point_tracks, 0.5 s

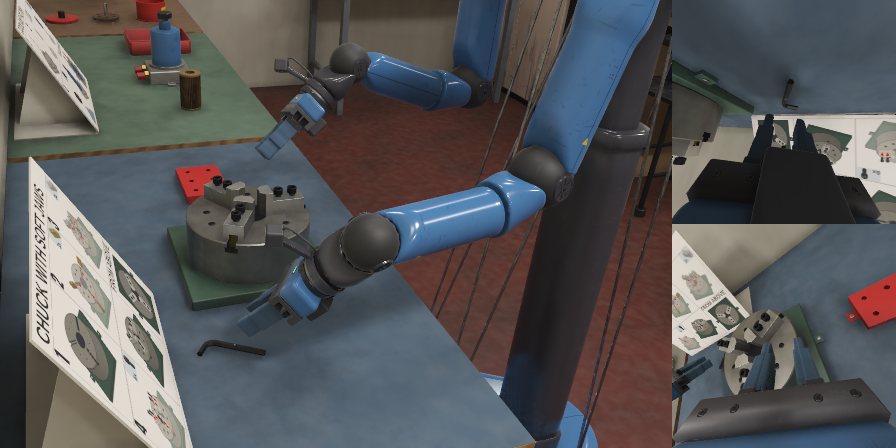R -129 -136 1290, -69 72 -6, -24 -15 96, 28. L -118 135 1015, -73 50 47, -23 47 -85, 30. Base. Camera 685, 6 -87 -49
0: (310.2, 102.3, 1.298)
1: (266.8, 149.3, 1.267)
2: (263.0, 148.0, 1.313)
10: (312.5, 278.0, 0.959)
11: (247.2, 326.6, 0.994)
12: (258.5, 306.5, 1.036)
base: (0.000, 0.000, 0.000)

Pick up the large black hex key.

0: (310.2, 102.3, 1.298)
1: (266.9, 149.3, 1.267)
2: (263.1, 148.0, 1.313)
10: (302.2, 298.0, 0.981)
11: (238.6, 345.1, 1.015)
12: (250.1, 324.9, 1.058)
